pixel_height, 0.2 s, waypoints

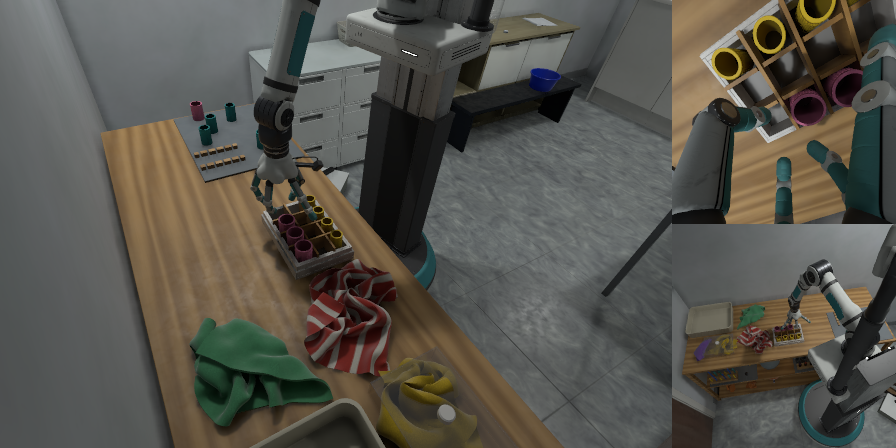R -116 661 790, 0 100 0, -82 0 -57, 54, tips 0 -35 146, 109 -35 132, 20 28 146, -21 28 146, -110 -35 132. Base. Camera 769, 3 68 73, 100 -5 0

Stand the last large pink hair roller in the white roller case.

R269187109500499500501t500500500i504499496m500500500r499500500l498499498 B500500500
